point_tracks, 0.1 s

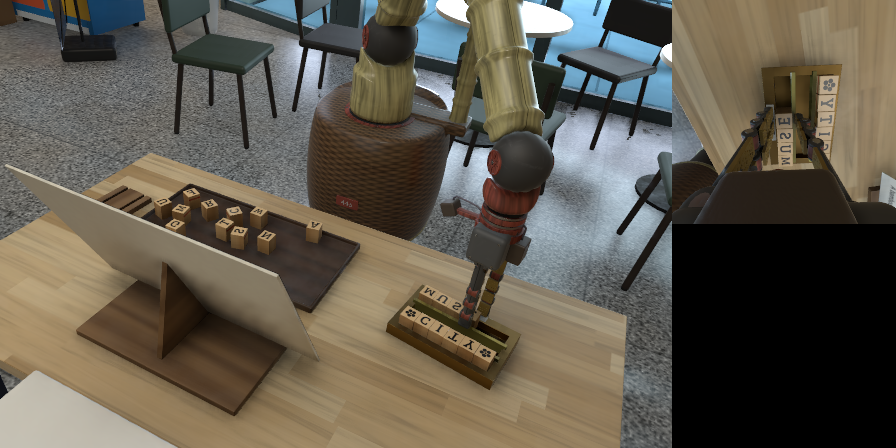R 225 140 886, -8 81 58, -58 43 -69, 34. Base. Camera 668, 7 -81 -59
0: (489.9, 251.4, 0.816)
1: (478.1, 299.2, 0.905)
2: (464.7, 317.1, 0.868)
base: (0.000, 0.000, 0.000)

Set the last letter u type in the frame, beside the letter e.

0: (491.2, 248.0, 0.812)
1: (479.2, 296.4, 0.901)
2: (465.8, 314.2, 0.863)
